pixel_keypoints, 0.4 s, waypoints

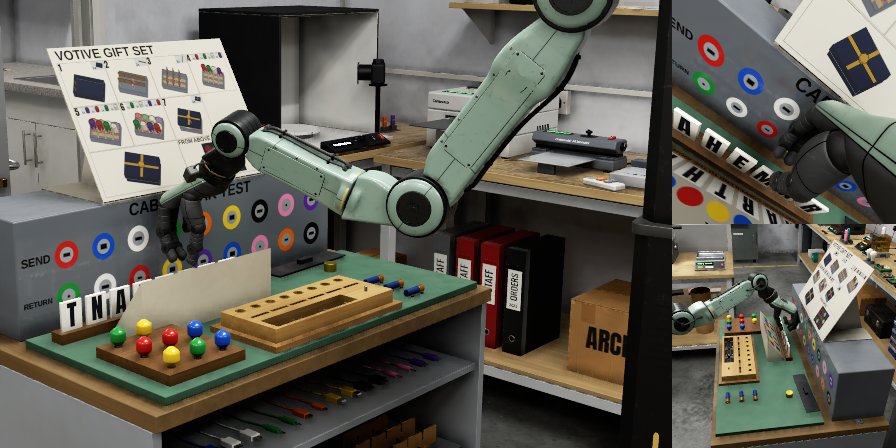R -276 54 1947, -1 97 24, -75 -16 64, 20, tips 19 37 149, 30 75 150, 8 76 150, -13 48 79. Base. Camera 627, 1 -97 -24

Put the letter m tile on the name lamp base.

R348477505358575503341569505t500500500i500500501m500500500r500500500 B500500500
